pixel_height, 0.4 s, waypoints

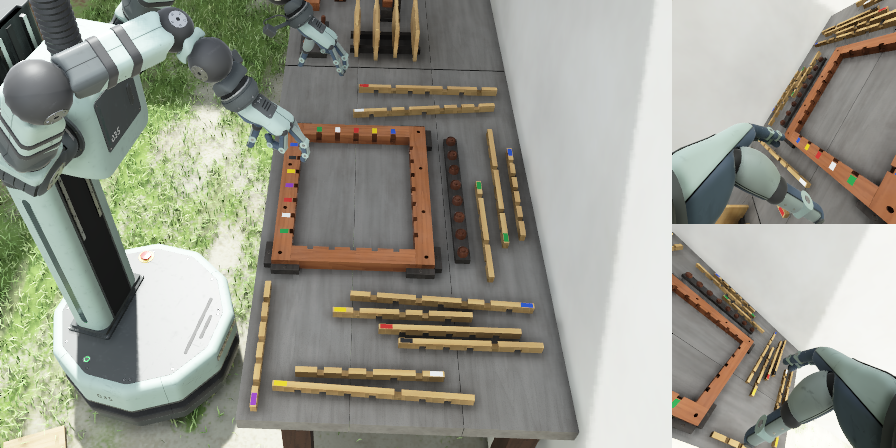R -98 821 883, 0 100 0, 96 0 -26, 81, tips 13 -11 103, 20 89 104, 5 90 105, -9 33 55. L -27 951 1298, 0 100 0, -96 0 26, 81, tips 13 11 103, 20 -89 104, 5 -89 105, -9 -34 55. Base. Camera 1160, 1 76 65, 100 -1 0

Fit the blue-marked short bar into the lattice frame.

R276147340500500500500t500500500i500500500m500500500r500500500 L321066210500500500500t500500500i500500500m500500500r500500500 B594487547
